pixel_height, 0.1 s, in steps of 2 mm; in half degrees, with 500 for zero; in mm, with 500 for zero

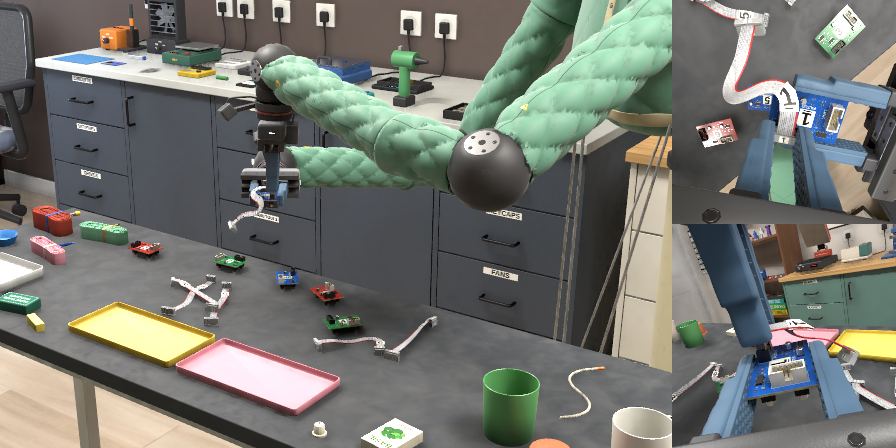R -130 563 1715, -1 0 -100, -100 0 1, 39. L -118 528 1703, -5 100 -1, 3 1 100, 16. Camera 1521, 0 34 94, 100 0 0

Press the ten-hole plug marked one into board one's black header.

R266197479500500500490 L272185493500500500484
